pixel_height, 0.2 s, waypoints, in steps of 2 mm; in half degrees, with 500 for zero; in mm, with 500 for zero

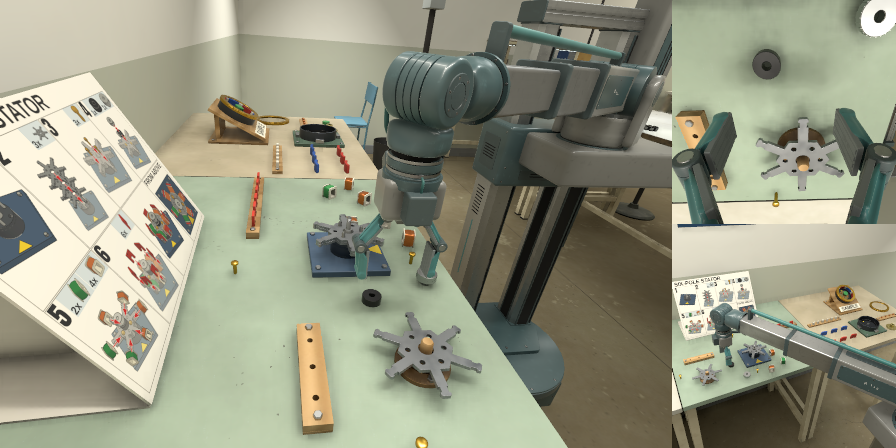R 99 277 405, 0 100 1, 99 0 14, 79. Camera 1204, 3 47 88, 100 -7 0

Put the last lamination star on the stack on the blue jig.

R417305457500500500500
